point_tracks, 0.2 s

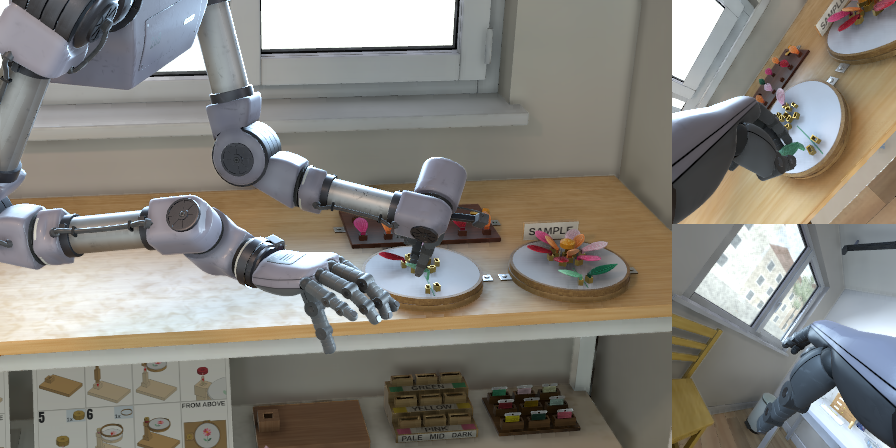R 25 126 1388, 59 81 -4, 60 -47 -65, 96, tips 15 -12 123, 26 105 124, 5 106 125, -16 106 122, -40 102 103. L 146 71 1949, -21 88 42, -7 41 -91, 15, tips 15 -33 124, 22 -63 125, 5 -62 125, -12 -43 56, -28 -40 51. Base. Camera 930, 2 -91 -41
0: (298.6, 246.8, 1.392)
1: (327.5, 343.6, 1.425)
2: (384.9, 305.4, 1.350)
3: (0.015, -0.012, 0.123)
4: (0.026, 0.105, 0.124)
5: (0.005, 0.106, 0.125)
6: (-0.016, 0.106, 0.122)
7: (-0.040, 0.102, 0.103)
10: (436.1, 202.5, 1.899)
11: (418.9, 268.4, 1.933)
12: (419.0, 259.5, 1.965)
13: (0.015, -0.033, 0.124)
14: (0.022, -0.063, 0.125)
15: (0.005, -0.062, 0.125)
16: (-0.012, -0.043, 0.056)
17: (-0.028, -0.040, 0.051)
base: (0.000, 0.000, 0.000)

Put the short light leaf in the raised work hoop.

0: (298.6, 246.6, 1.392)
1: (327.6, 343.5, 1.425)
2: (385.1, 305.2, 1.350)
10: (435.7, 206.5, 1.902)
11: (418.6, 270.5, 1.943)
12: (418.7, 265.3, 1.962)
13: (0.018, -0.052, 0.117)
14: (0.021, -0.052, 0.122)
15: (0.005, -0.054, 0.121)
17: (-0.027, -0.040, 0.051)
